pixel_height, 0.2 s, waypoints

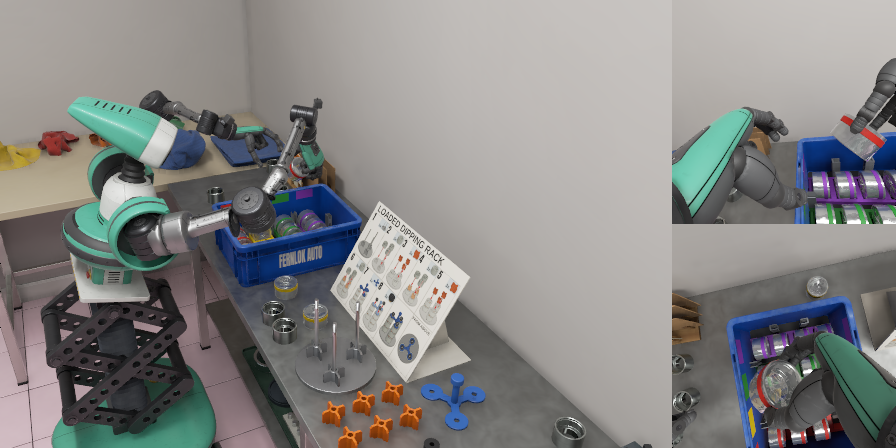R -99 780 1767, -53 70 48, 77 63 -8, 60, tips 14 9 124, 23 84 126, 6 85 125, -10 43 56, -22 42 51. L -201 779 1845, 55 82 -15, -66 32 -68, 74, tips 15 -2 125, 24 -91 126, 7 -91 126, -10 -40 66, -21 -39 60. Base. Camera 1059, 1 49 87, 100 -1 0

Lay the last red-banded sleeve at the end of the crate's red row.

R300165280500500500486t501519498i499490499m499489498r500500499l501499501 L277159286489482483499t500500500i500500500m500500500r500500500l499500499 B500500500
